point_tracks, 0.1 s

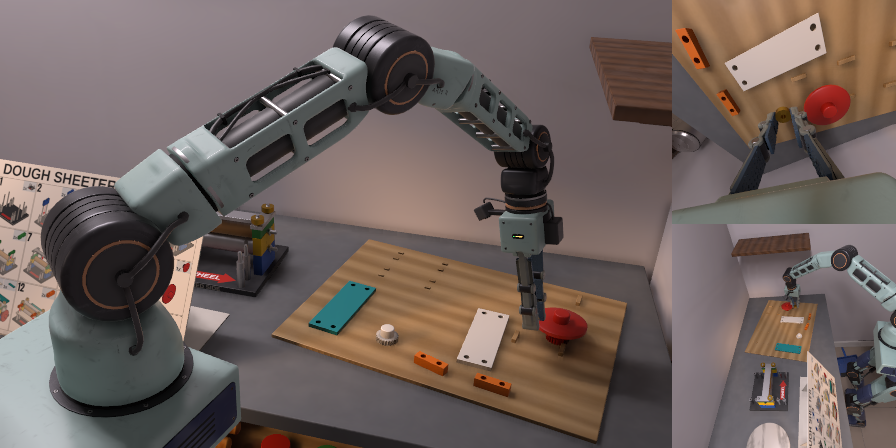R 324 145 1117, 15 94 31, 53 -34 78, 24. Base. Camera 1509, 2 -90 -44
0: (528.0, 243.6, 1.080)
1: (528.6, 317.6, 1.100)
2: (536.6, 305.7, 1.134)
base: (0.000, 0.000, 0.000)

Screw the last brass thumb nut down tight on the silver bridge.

0: (499.3, 229.1, 1.093)
1: (502.0, 298.7, 1.125)
2: (504.4, 293.2, 1.142)
